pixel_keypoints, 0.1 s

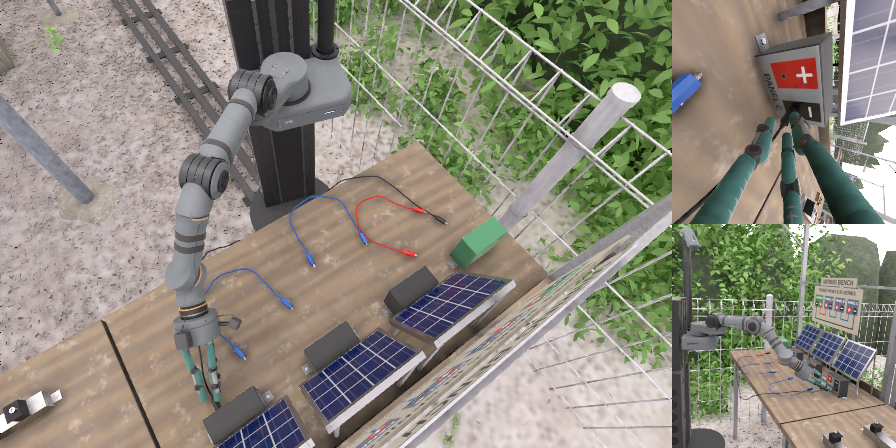R -300 409 944, 17 98 11, 73 -6 -68, 27. Base. Camera 1093, 4 -47 -88

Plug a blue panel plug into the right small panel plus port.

R362672491368739496379746489 B500500500
